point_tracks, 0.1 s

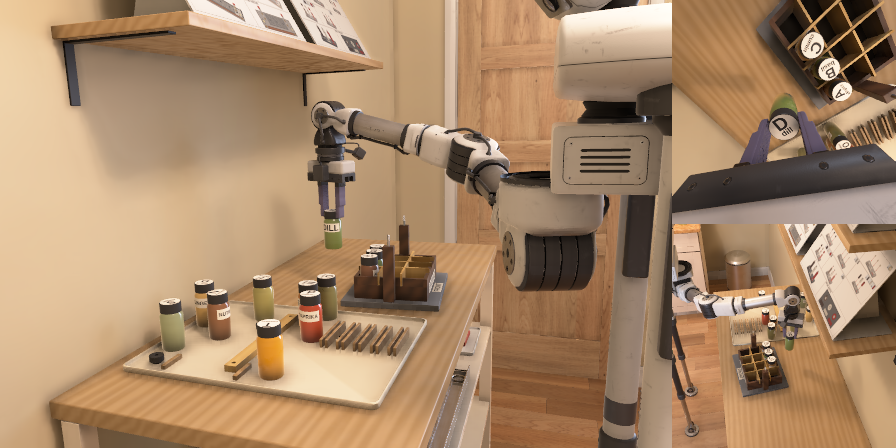R -9 -29 1339, 3 98 18, 74 10 -67, 38. Base. Camera 422, -4 -98 -19
0: (329.6, 159.9, 1.317)
1: (322.4, 209.8, 1.358)
2: (340.4, 211.9, 1.320)
base: (0.000, 0.000, 0.000)

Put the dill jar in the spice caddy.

0: (349.4, 154.5, 1.340)
1: (343.5, 203.9, 1.378)
2: (358.5, 205.4, 1.346)
